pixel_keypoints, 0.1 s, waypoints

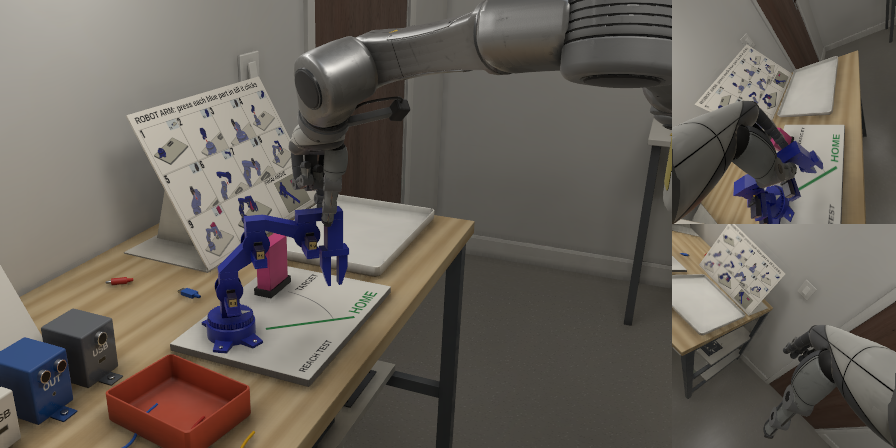R 399 -370 1617, 0 93 36, -98 -8 19, 104, tips 9 -10 133, 25 112 135, 6 113 135, -11 113 131. L -16 -19 1027, 0 93 36, 26 35 -90, 13, tips 15 -30 134, 17 -70 136, 7 -49 68, -11 -46 60. Camera 545, 0 -93 -36

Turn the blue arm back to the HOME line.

R683165500707250500650248500t500500500m500500500 L487339495491473490484457500t499508500i500491500m500503507r500503507
